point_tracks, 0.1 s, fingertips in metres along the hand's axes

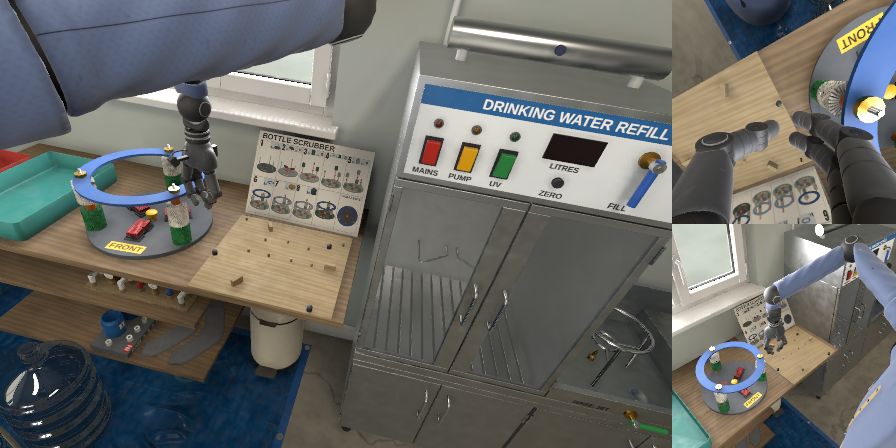R -368 -66 1014, -11 82 56, -75 -43 49, 13, tips 0 -17 174, 15 20 176, -15 18 177. Base. Camera 760, 11 -82 -57
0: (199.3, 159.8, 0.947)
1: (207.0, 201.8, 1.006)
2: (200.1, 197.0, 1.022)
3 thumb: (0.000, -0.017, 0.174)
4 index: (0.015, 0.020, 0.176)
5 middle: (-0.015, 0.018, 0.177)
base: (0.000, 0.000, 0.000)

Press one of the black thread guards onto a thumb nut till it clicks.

0: (206.4, 177.9, 0.971)
1: (214.6, 218.0, 1.029)
2: (205.5, 212.6, 1.046)
3 thumb: (0.000, -0.022, 0.177)
4 index: (0.015, 0.022, 0.178)
5 middle: (-0.015, 0.021, 0.178)
